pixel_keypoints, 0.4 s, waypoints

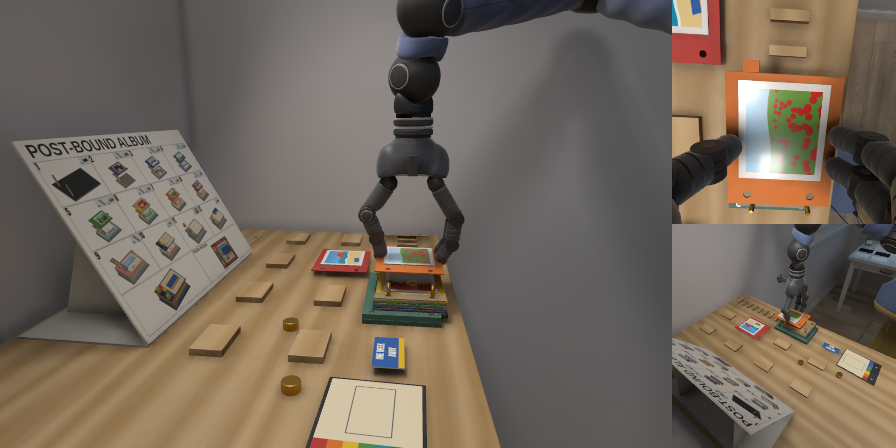R 121 37 746, 2 97 23, 99 2 -14, 75, tips 0 -49 176, 15 49 178, -15 49 178. Base. Camera 295, -1 -97 -23

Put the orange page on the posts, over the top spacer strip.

R576428470549540469600542471t500508499i500493499m500493500 B500500500
